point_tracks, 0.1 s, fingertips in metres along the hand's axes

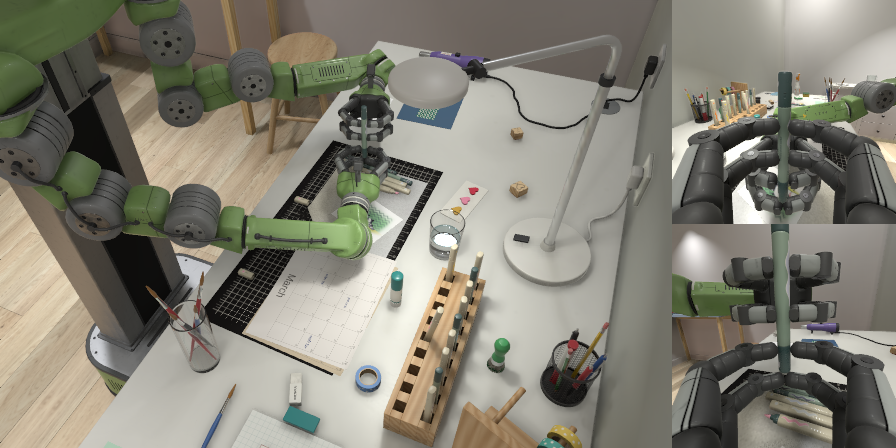R 65 -163 1312, 15 -77 62, 99 9 -13, 11, tips 18 -13 130, 18 14 131, -18 8 132, -18 -7 132. L 60 -195 1246, -15 73 -66, -99 -8 14, 7, tips 18 11 129, 18 -12 129, -18 -11 129, -18 11 129. Base. Camera 973, -4 -68 -73
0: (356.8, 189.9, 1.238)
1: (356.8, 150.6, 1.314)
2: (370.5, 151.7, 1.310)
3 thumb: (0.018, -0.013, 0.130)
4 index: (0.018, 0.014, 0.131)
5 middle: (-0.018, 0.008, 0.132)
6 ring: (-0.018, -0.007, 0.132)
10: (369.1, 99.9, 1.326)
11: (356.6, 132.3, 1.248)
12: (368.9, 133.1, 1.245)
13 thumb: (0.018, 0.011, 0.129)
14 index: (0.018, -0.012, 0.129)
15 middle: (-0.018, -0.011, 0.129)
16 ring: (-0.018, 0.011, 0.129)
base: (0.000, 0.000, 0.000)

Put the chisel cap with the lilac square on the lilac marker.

0: (356.8, 190.2, 1.238)
1: (354.3, 150.7, 1.315)
2: (373.1, 152.2, 1.309)
3 thumb: (0.018, -0.021, 0.130)
4 index: (0.018, 0.021, 0.131)
5 middle: (-0.018, 0.018, 0.131)
6 ring: (-0.018, -0.017, 0.131)
10: (369.0, 100.1, 1.326)
11: (358.0, 132.6, 1.248)
12: (367.2, 133.2, 1.245)
13 thumb: (0.018, -0.001, 0.122)
14 index: (0.017, 0.008, 0.116)
15 middle: (-0.018, 0.009, 0.116)
16 ring: (-0.018, -0.010, 0.115)
